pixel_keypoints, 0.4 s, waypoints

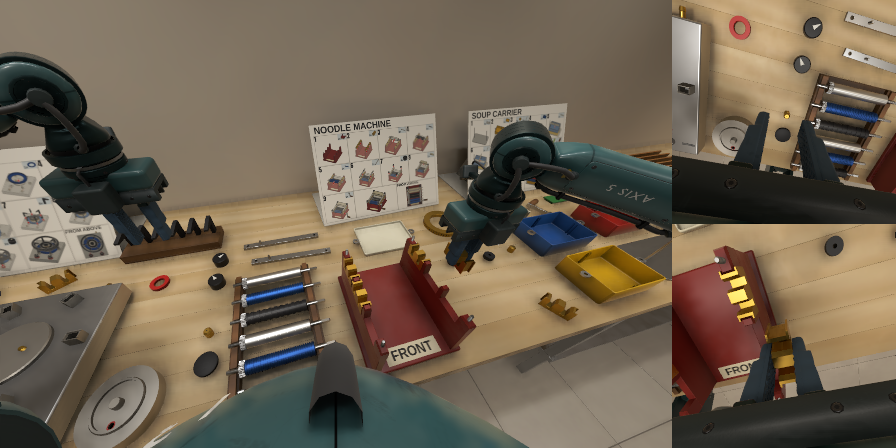R 235 61 427, 0 74 67, 98 -14 16, 19. L -309 16 372, -1 74 67, 96 -17 20, 32. Base. Head 0 42. Camera 487, 0 -74 -67

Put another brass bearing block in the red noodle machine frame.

R629485494599559497608556492 L266415505333509502298517502 B500500500 E498498
